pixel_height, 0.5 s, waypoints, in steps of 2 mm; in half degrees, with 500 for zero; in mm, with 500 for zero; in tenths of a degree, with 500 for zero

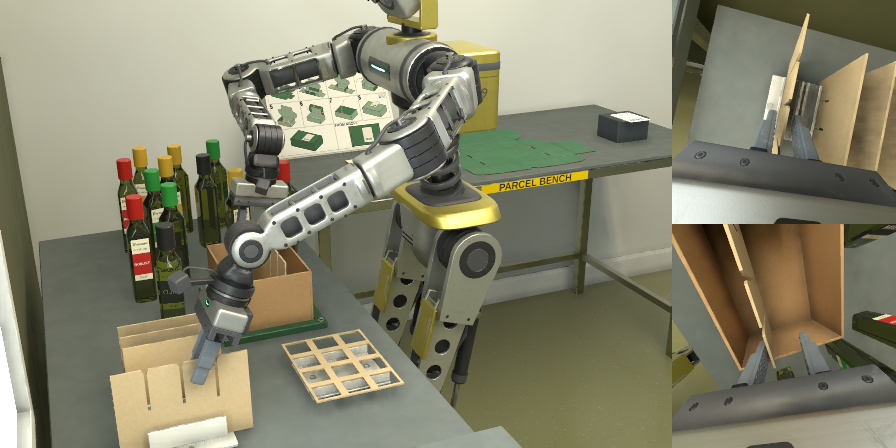R -193 635 1620, -19 98 -7, -92 -21 -33, 42. L -226 641 1092, -40 90 -17, -34 3 94, 22. Base. Camera 1522, -1 35 94, 100 3 0

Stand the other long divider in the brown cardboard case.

R251236444500500500500 L196370441501501500478 B500500500
